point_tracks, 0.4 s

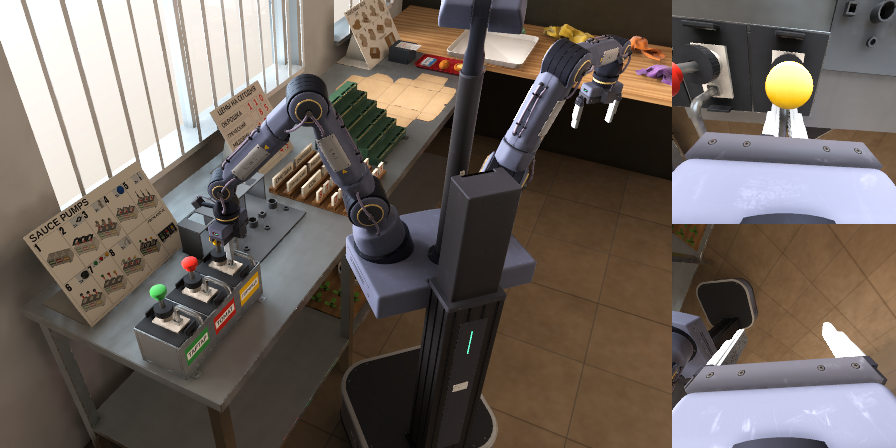R 772 -311 1783, 0 79 62, 95 -19 24, 110. L -279 78 1596, 0 79 62, 46 -55 70, 11. Base. Camera 1232, 0 -79 -62
0: (602.3, 82.5, 1.709)
1: (572.7, 122.8, 1.767)
2: (609.3, 116.6, 1.799)
10: (226.9, 216.7, 1.522)
11: (235.0, 248.7, 1.606)
12: (228.3, 255.4, 1.585)
base: (0.000, 0.000, 0.000)

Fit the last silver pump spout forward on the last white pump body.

0: (602.3, 82.5, 1.709)
1: (572.7, 122.8, 1.767)
2: (609.2, 116.6, 1.798)
10: (226.9, 217.0, 1.522)
11: (236.9, 247.1, 1.613)
12: (226.5, 257.5, 1.580)
